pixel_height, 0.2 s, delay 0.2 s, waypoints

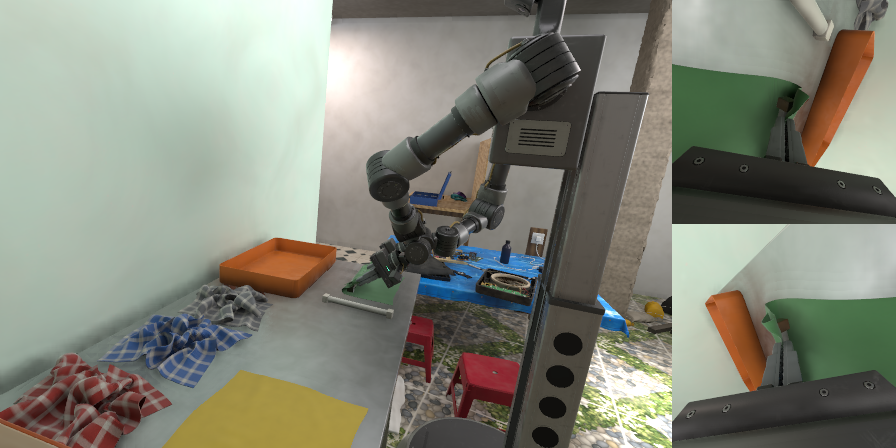R 160 419 1224, -74 62 24, 59 78 -20, 2. L 114 418 1085, -74 62 26, -59 -78 19, 2. Base. Camera 452, 2 21 98, 100 -8 0

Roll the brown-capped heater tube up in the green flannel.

R371268031500501500498 L361281032500500501498 B500500500
